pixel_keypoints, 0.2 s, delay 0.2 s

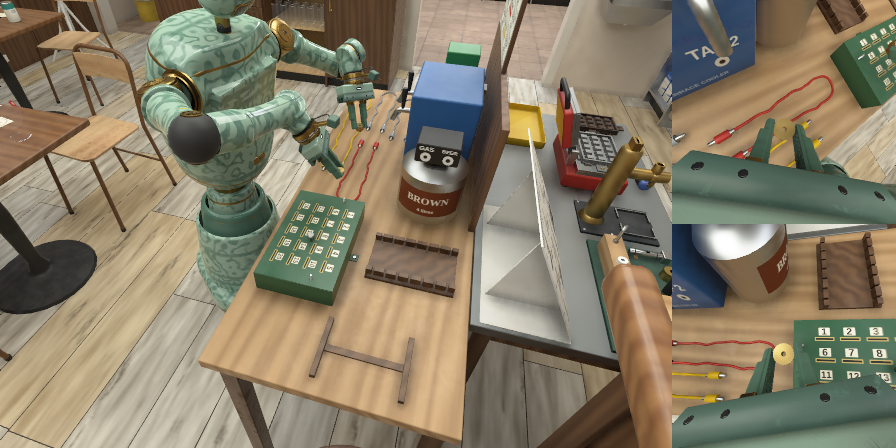R 5 -145 1047, 57 61 54, -7 69 -72, 26. L 74 -315 1240, 14 96 22, -87 23 -44, 27. Base. Camera 769, 0 -72 -69

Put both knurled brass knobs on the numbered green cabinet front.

R460400425489445425489453442 L504314435511376447515373440 B500500500
